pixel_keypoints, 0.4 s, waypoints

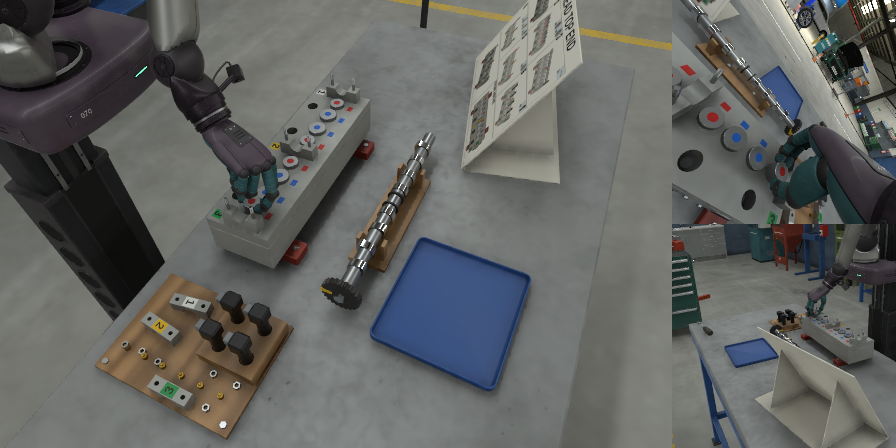R -137 -41 806, -7 81 59, 89 31 -32, 21, tips 15 27 124, 24 63 125, 6 64 125, -10 43 56, -22 41 51. Base. Camera 1568, -5 -64 -76

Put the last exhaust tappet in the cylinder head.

R414368507410462503424469509t500518495i499492498m500490496r499500500l501499500 B500500500
